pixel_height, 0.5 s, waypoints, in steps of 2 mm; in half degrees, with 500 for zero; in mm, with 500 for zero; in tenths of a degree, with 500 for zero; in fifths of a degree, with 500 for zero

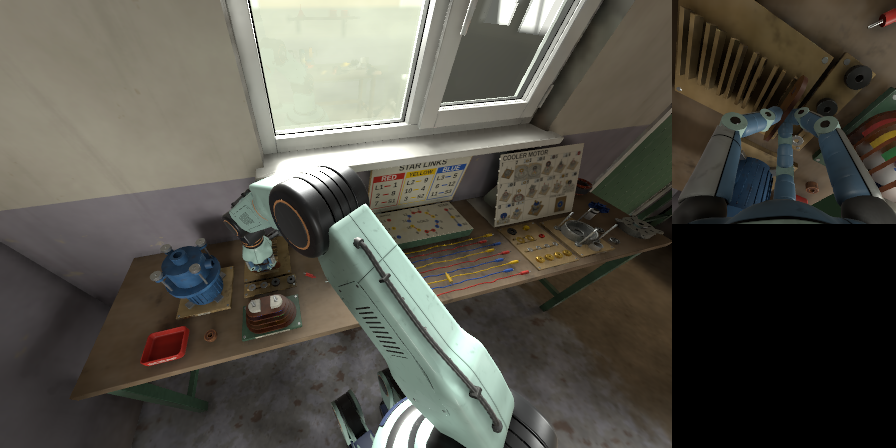R -244 650 435, -3 99 11, 24 12 -96, 0, tips 0 -10 145, 4 5 146, -5 5 146. Base. Head -26 46. Camera 1428, 0 72 70, 100 0 0

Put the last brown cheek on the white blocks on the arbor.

R259255429554501513536t500527481i469480469m531480469
